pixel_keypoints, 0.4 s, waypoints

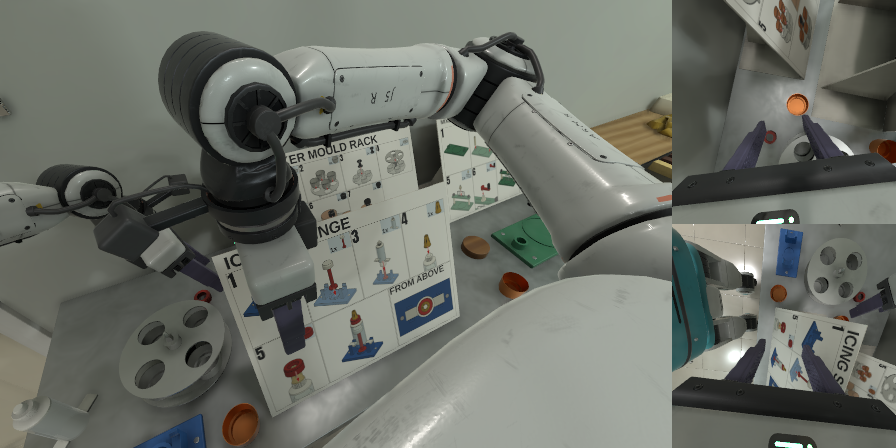R -66 113 340, -1 72 70, -44 -63 64, 68. L -249 97 539, 22 53 82, 72 48 -50, 68. Base. Camera 1360, 0 -72 -69

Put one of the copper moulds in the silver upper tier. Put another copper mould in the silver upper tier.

R523483638534618613503546598 L374544581418606558400564564 B500500500
